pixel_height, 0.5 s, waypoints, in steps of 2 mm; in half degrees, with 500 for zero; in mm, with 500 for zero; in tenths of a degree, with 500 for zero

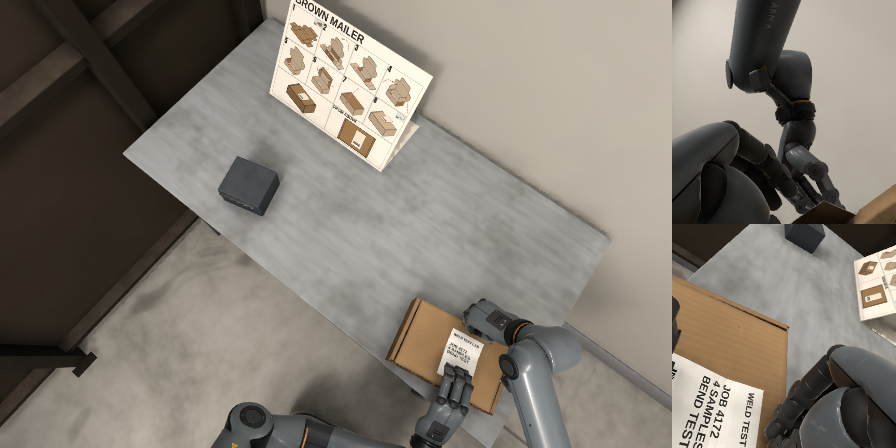R 325 931 55, 9 99 -11, -63 14 76, 0, tips 15 38 123, 24 48 123, 6 50 124, -13 51 121. L 270 906 -48, 37 45 81, -20 89 -41, 23, tips 16 -27 124, 25 -66 124, 6 -66 124, -14 -66 121. Base. Camera 1827, 1 95 31, 100 -1 0

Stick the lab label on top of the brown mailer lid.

R473329446500500500500t501504499i500503501m500500500r500500500 L451411481478500510497t500497499i500500500m500500500r500500500 B501500500
